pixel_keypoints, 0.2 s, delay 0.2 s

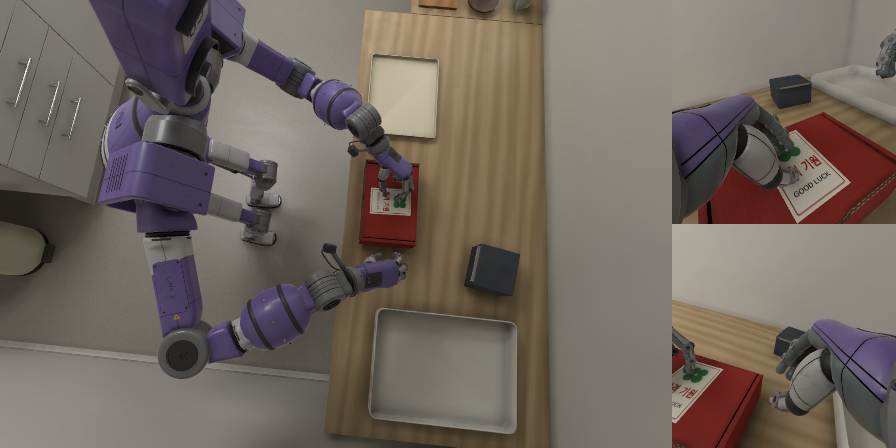R 127 83 897, 26 -23 94, 96 5 -26, 24, tips 15 27 124, 21 67 126, 4 66 125, -13 67 121. L 157 -83 1005, -2 70 72, -93 -27 23, 24, tips 15 -27 125, 24 -66 125, 6 -67 126, -10 -40 66. Base. Camera 1058, 0 -20 -98

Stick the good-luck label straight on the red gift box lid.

R542574501539547502559549500t500500500 L561402497544451500564458496t500515501i500500500m500499500r500500500 B500500500
